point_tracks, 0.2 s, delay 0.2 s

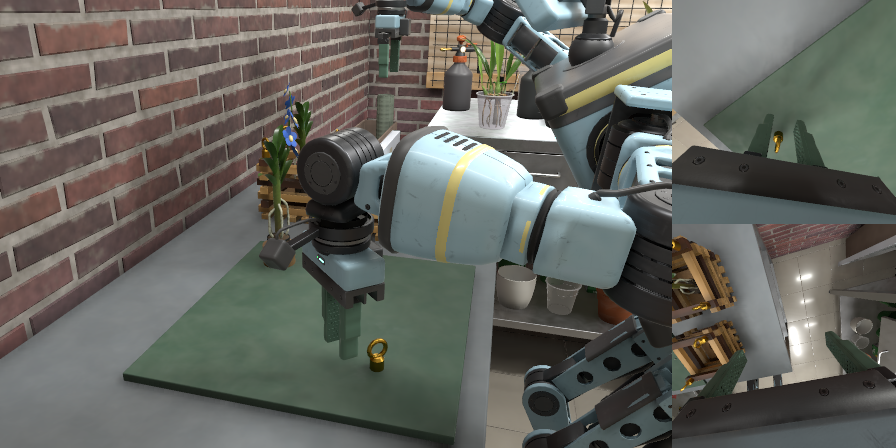R 125 -365 1332, 0 93 36, 29 -35 89, 110. L 5 134 656, 0 93 36, -45 -33 83, 30. Base. Camera 433, 0 -93 -36
0: (389.9, 14.2, 1.289)
1: (382.0, 71.4, 1.274)
2: (393.5, 65.7, 1.390)
10: (340.2, 243.1, 0.612)
11: (330.3, 327.8, 0.676)
12: (349.7, 348.9, 0.635)
base: (0.000, 0.000, 0.000)

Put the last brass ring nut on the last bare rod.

0: (390.0, 14.2, 1.288)
1: (382.1, 71.4, 1.274)
2: (393.6, 65.6, 1.390)
10: (351.4, 243.2, 0.620)
11: (340.5, 326.9, 0.684)
12: (360.2, 347.7, 0.643)
